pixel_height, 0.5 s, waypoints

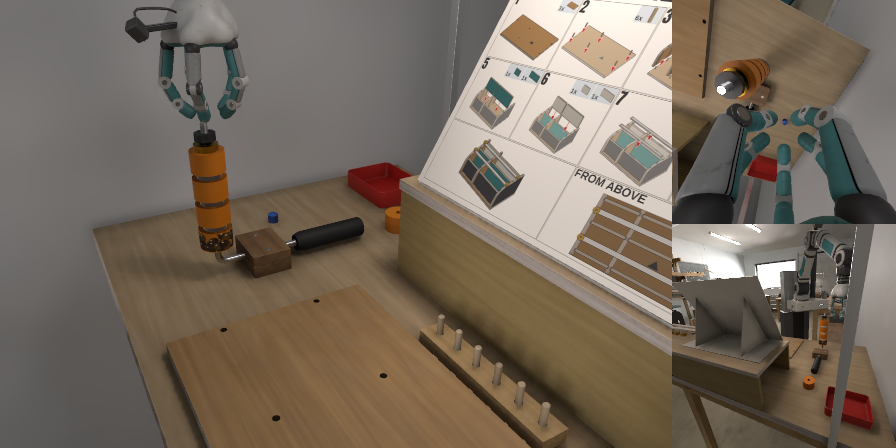R -185 221 810, 0 100 0, 5 0 100, 36, tips 0 -26 147, 25 -8 147, 15 21 147, -15 21 147, -25 -8 147. Base. Camera 455, 0 45 89, 100 0 0

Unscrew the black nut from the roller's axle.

R197096262500565500501t500500500i500500500m500500500r499501500l500500500
